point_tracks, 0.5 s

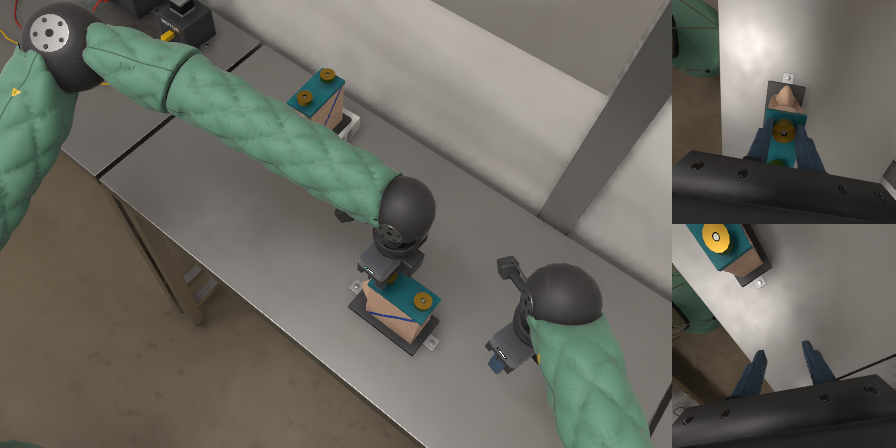R 258 191 871, -1 49 87, 83 -48 28, 50. L 85 83 968, -2 49 87, 68 -64 37, 30. Camera 1879, 2 -49 -87
0: (536.2, 325.3, 0.766)
1: (492.9, 366.0, 0.861)
2: (528.3, 340.2, 0.880)
10: (394.6, 239.5, 0.863)
11: (396.6, 263.6, 0.977)
12: (377.0, 284.0, 0.958)

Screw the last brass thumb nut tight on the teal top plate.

0: (536.1, 325.1, 0.766)
1: (492.9, 365.8, 0.861)
2: (528.2, 340.0, 0.881)
10: (394.5, 239.5, 0.862)
11: (391.5, 270.4, 0.970)
12: (381.9, 277.2, 0.964)
